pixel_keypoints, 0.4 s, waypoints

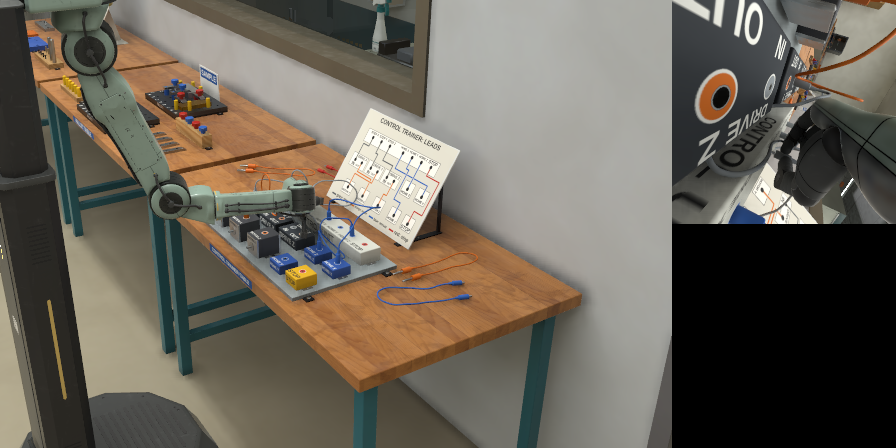R -66 -71 2422, 55 2 83, -81 -23 54, 0, tips 20 44 129, 25 66 132, 8 54 76, -13 52 67. Base. Camera 1078, 1 -90 -44

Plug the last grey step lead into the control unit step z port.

R452460500479463500474461500t505517491i504481488m500500500r500500500 B500500500
